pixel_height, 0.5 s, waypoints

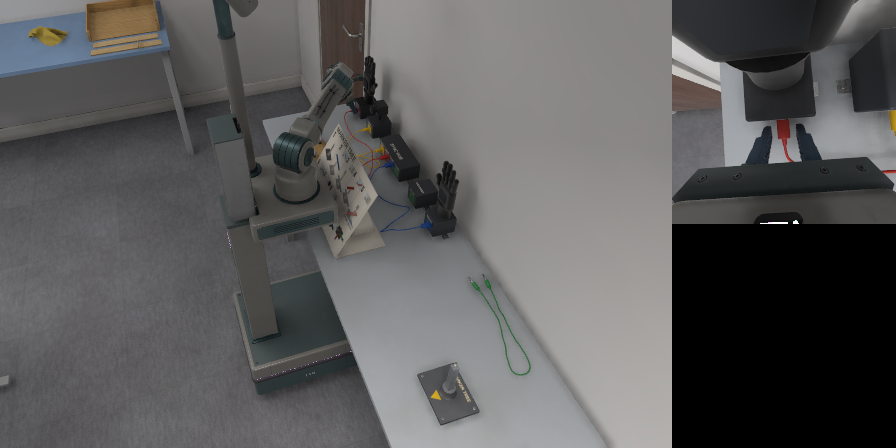R 58 1424 2107, 33 93 14, 31 3 -95, 34. Base. Camera 1465, -1 72 69, 100 2 0

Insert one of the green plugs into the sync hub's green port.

R354106093497499500500 B500500500
